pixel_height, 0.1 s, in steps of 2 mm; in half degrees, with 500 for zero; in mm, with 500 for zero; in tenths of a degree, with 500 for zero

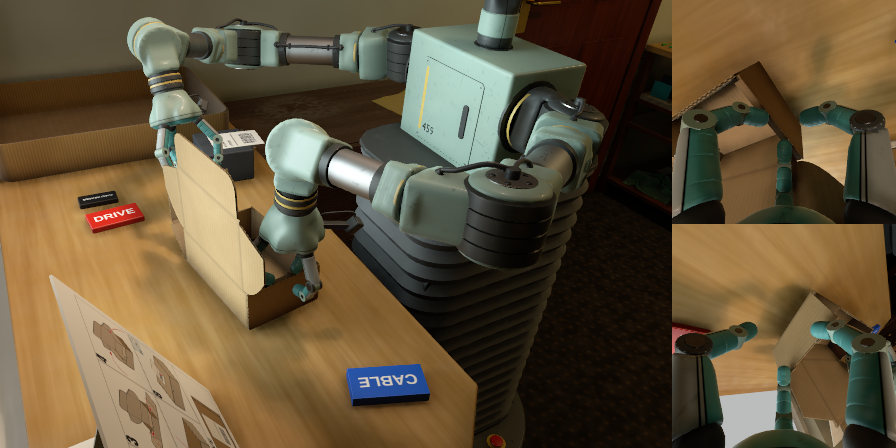R -240 526 946, 28 89 -36, 55 -46 -70, 68, tips 0 -42 144, 37 21 145, -37 21 145. L -39 570 688, -6 100 6, 62 8 -78, 39, tips 0 27 132, 23 -13 132, -24 -13 132. Base. Camera 1482, 4 55 83, 100 -6 0

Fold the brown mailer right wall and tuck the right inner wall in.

R197184470490500492499t500500500i500500500m500500500 L287288450499500498518t500500500i513494507m489497505 B500500500
